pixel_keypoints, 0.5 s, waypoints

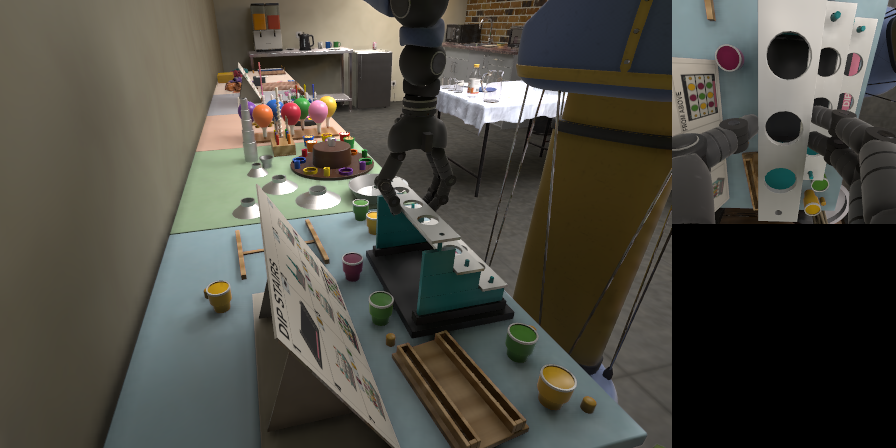R 155 -43 768, 4 87 48, 97 -14 18, 49, tips 0 -36 176, 15 35 178, -15 35 178. Base. Camera 543, -3 -88 -47

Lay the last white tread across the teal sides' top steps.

R578388504562476506586471502t500510498i500491498m500492498 B500500500
